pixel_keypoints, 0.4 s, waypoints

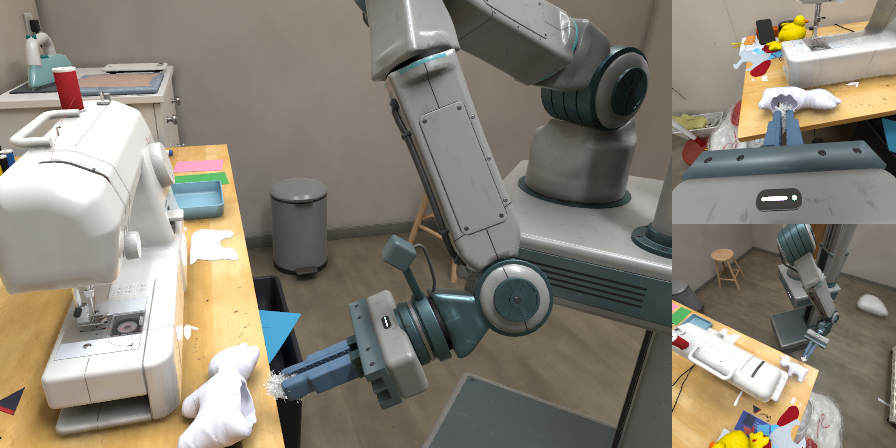R -40 157 512, -92 40 7, -11 -42 90, 6. Camera 405, 0 -91 -41

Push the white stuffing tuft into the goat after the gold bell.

R543679501433764497433733505
